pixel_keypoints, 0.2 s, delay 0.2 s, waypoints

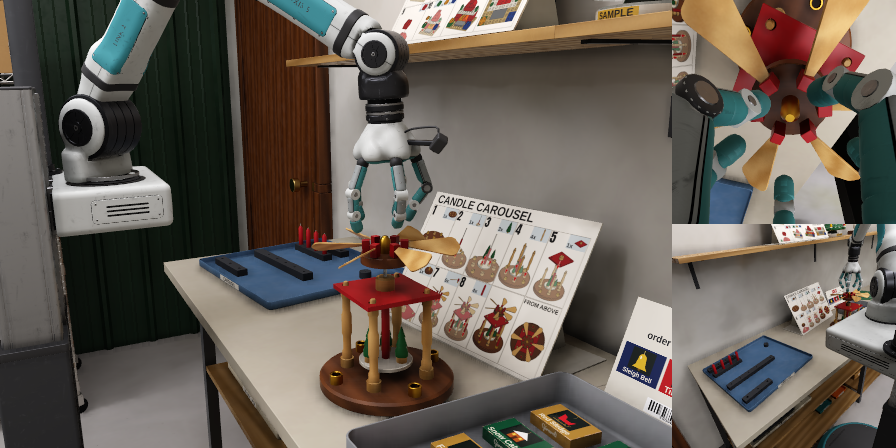R 87 -16 1005, 7 97 24, -99 4 10, 86, tips 0 -29 145, 37 -12 147, 36 50 152, -36 50 152, -37 -12 147. Base. Camera 506, -2 -98 -22

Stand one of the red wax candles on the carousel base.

R549373500580482501524485499t500490502i499500500m491487498r510486498l501500500 B500500500
